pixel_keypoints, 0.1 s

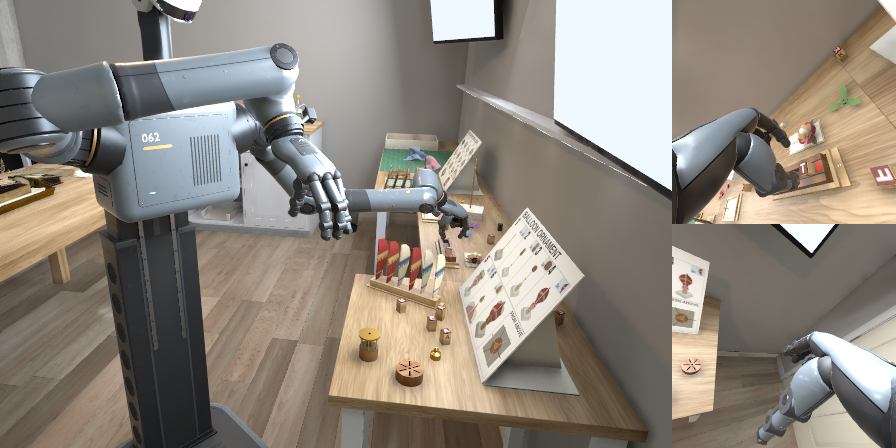R -32 -9 760, -2 94 34, 69 26 -67, 96, tips 17 -13 122, 29 106 123, 6 107 125, -18 107 121. L 373 32 1489, 1 79 61, -98 13 -14, 22, tips 17 -20 124, 26 -73 125, 6 -44 75, -13 -40 66. Base. Camera 632, 2 -94 -34

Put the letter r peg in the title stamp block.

R480382500 L619457469609506471619505468t500500500i500500500m500500500r500500500 B500500500
